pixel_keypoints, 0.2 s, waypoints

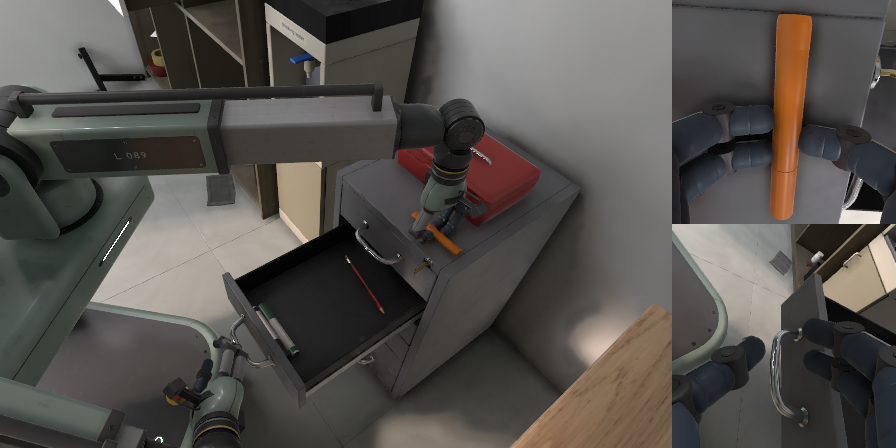R -200 223 702, -26 -35 90, 66 -74 -10, 24, tips 0 -21 146, 12 20 147, -12 20 147. L 189 21 813, 1 70 71, -80 43 -41, 12, tips 0 16 129, 12 -13 130, -12 -13 130. Camera 810, 5 -67 -74

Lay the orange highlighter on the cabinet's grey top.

R380779500372710500387686500t500500500i500500500m500500500 L607444500590521498603508501t500502500i500498500m500498500
